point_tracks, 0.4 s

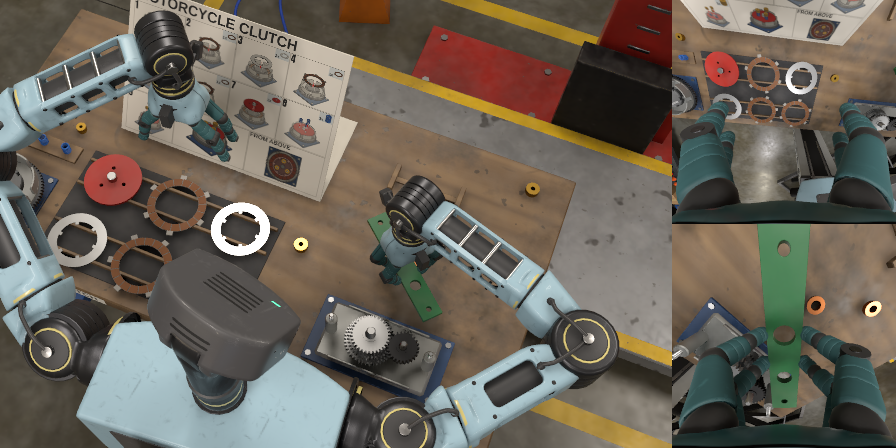R 115 69 1488, -1 44 90, 90 -39 20, 30, tips 19 -23 130, 19 24 131, -19 23 131, -19 -23 130. L -229 -139 1358, -1 44 90, 96 26 -12, 112, tips 19 66 131, 19 -66 131, -19 -66 131, -19 66 131. Base. Camera 1466, 1 -44 -90
0: (409.0, 233.7, 1.380)
1: (390.1, 269.8, 1.483)
2: (416.2, 257.9, 1.493)
3: (0.019, -0.023, 0.130)
4: (0.019, 0.024, 0.131)
5: (-0.019, 0.023, 0.131)
6: (-0.019, -0.023, 0.130)
10: (174.7, 88.2, 1.250)
11: (227.0, 143.9, 1.350)
12: (147.0, 122.7, 1.366)
13: (0.019, 0.066, 0.131)
14: (0.019, -0.066, 0.131)
15: (-0.019, -0.066, 0.131)
16: (-0.019, 0.066, 0.131)
base: (0.000, 0.000, 0.000)

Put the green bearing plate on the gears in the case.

0: (401.8, 258.8, 1.345)
1: (391.2, 297.4, 1.445)
2: (400.9, 279.9, 1.459)
3: (0.019, -0.007, 0.125)
4: (0.019, -0.001, 0.121)
5: (-0.019, -0.001, 0.121)
6: (-0.019, 0.000, 0.121)
10: (174.7, 88.2, 1.250)
11: (226.9, 144.0, 1.350)
12: (146.9, 122.7, 1.365)
